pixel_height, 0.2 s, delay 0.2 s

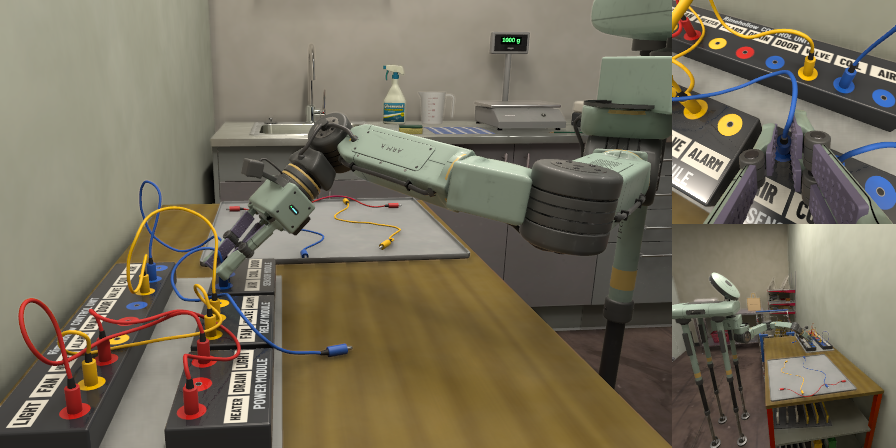R -158 282 800, -65 66 -37, -49 0 87, 12. Base. Camera 357, 0 27 96, 100 0 0

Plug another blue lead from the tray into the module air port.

R224280051501500497495 B500500500
